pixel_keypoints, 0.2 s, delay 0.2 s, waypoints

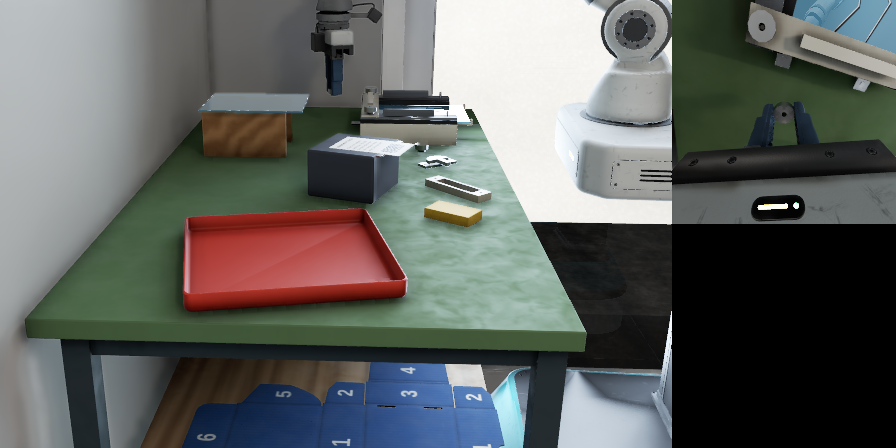R -4 -284 1710, 1 94 35, 32 32 -89, 22. Base. Camera 402, 0 -94 -34

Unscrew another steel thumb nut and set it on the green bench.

R490249511492333509488338512
